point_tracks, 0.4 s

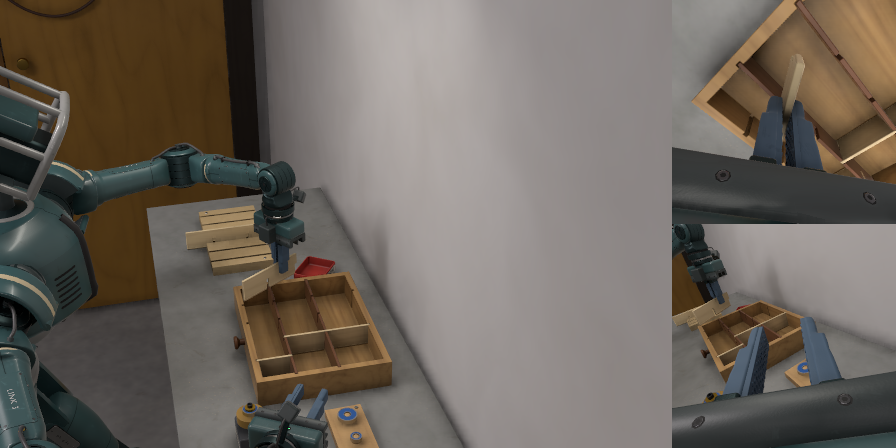R -41 273 1361, 32 -46 83, 95 15 -29, 30. L -119 91 1855, 1 88 48, 74 32 -60, 5. Base. Camera 1096, -1 -88 -48
0: (281.2, 445.4, 1.261)
1: (294.9, 391.6, 1.368)
2: (324.3, 398.0, 1.354)
10: (277.6, 215.9, 1.797)
11: (284.0, 266.9, 1.847)
12: (275.8, 262.8, 1.862)
base: (0.000, 0.000, 0.000)

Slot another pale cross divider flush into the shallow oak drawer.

0: (281.3, 445.6, 1.261)
1: (295.0, 391.7, 1.368)
2: (324.4, 398.1, 1.354)
10: (294.0, 243.2, 1.742)
11: (296.9, 295.2, 1.791)
12: (294.5, 290.1, 1.808)
